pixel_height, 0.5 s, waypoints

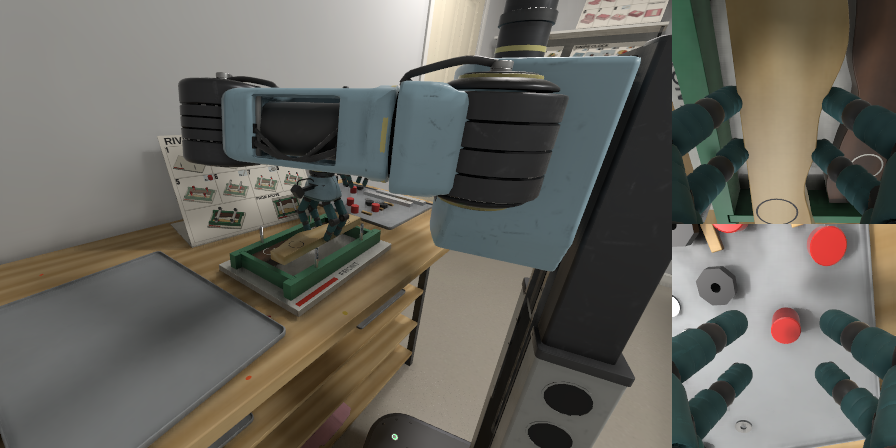R 78 278 1046, 0 100 0, -83 0 -55, 40, tips 19 -28 131, 19 28 131, -19 28 131, -19 -29 131. L -22 292 650, 1 100 0, -78 1 62, 41, tips 19 28 130, 19 -30 131, -19 -29 131, -19 24 130. Base. Camera 376, 1 39 92, 100 -4 0

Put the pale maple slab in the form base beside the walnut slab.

R354181098500500500501t500500500i500500500m500500500r500500500 L320233072500500500485t500468487i500548473m500548473r500455471 B500500500
